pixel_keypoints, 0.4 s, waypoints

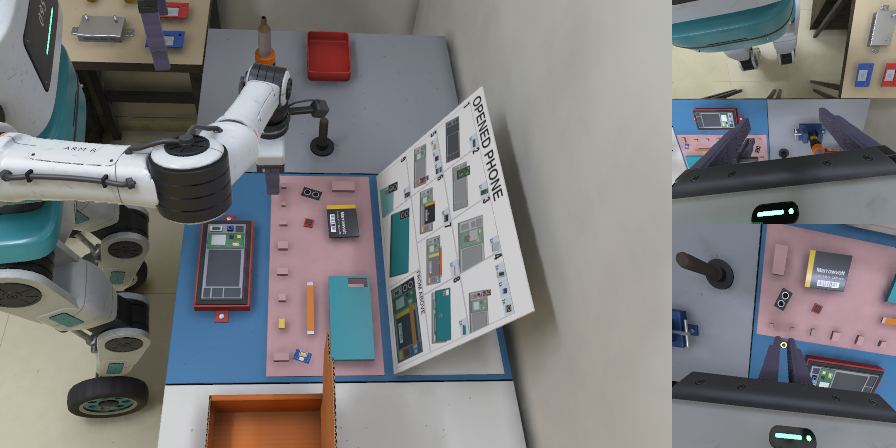R -121 -77 1138, -6 53 84, 5 85 -53, 13. L -298 -322 1010, -7 54 84, -17 -83 52, 128. Base. Camera 981, 7 -54 -84

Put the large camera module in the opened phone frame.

R404425461410475463408493465 L311132500 B500500500
